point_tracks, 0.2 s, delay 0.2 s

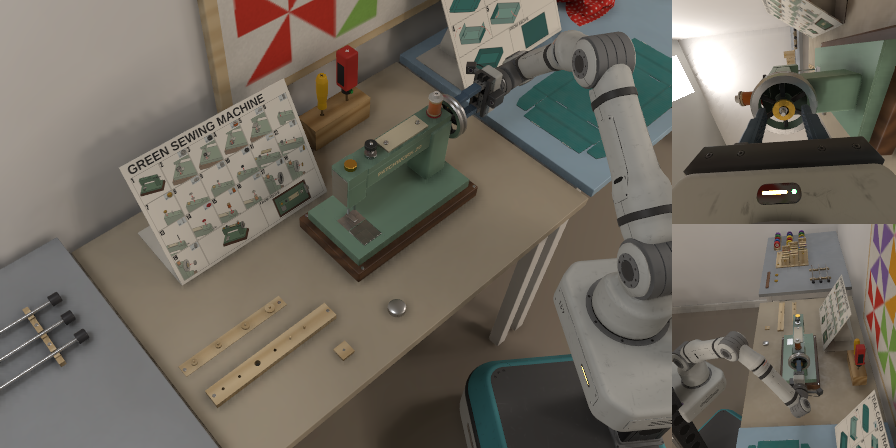R 281 -265 1596, -75 52 -40, 0 62 79, 50. Base. Camera 2079, 0 -61 -79
0: (490.8, 85.9, 1.644)
1: (458.6, 97.2, 1.568)
2: (454.5, 119.7, 1.623)
base: (0.000, 0.000, 0.000)

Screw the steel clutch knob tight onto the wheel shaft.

0: (505.4, 75.8, 1.619)
1: (471.6, 91.1, 1.551)
2: (469.0, 113.9, 1.613)
